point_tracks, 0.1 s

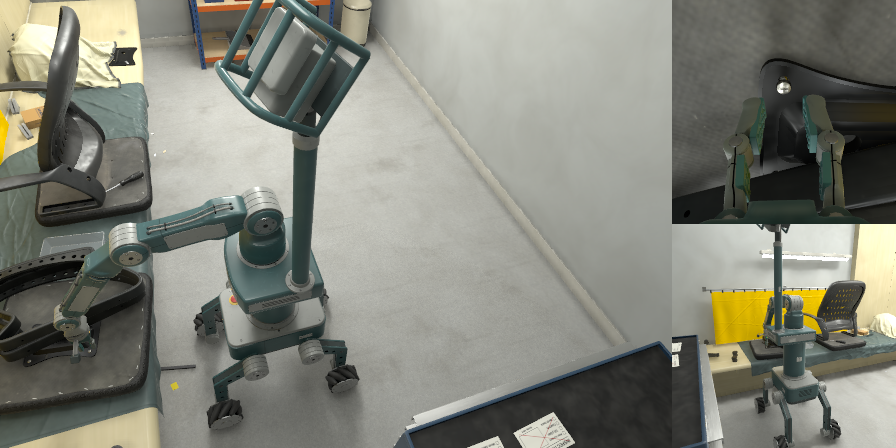R -837 413 1479, -13 66 74, -94 16 -31, 24. Base. Camera 1569, 9 -65 -75
0: (75.0, 328.5, 1.390)
1: (93.2, 344.3, 1.486)
2: (78.6, 347.5, 1.472)
base: (0.000, 0.000, 0.000)

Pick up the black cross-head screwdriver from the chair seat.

0: (73.5, 325.7, 1.378)
1: (92.0, 341.8, 1.473)
2: (77.2, 345.1, 1.459)
